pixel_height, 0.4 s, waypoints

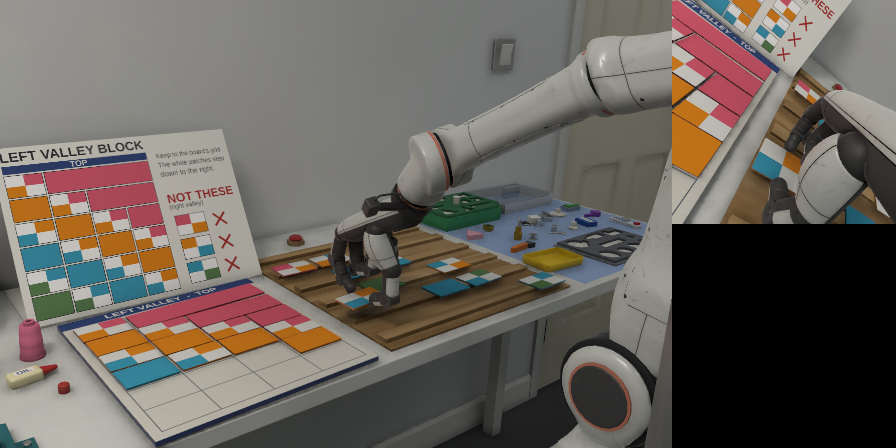R 53 443 1010, 0 100 1, -60 0 80, 25, tips 23 33 155, 24 98 157, 9 62 93, -14 57 84, -30 57 75. Base. Camera 479, 1 30 96, 100 -2 0

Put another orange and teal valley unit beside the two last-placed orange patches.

R317309043504498504485t500504499i501495499m500501498r500502499l500501499 B500500500
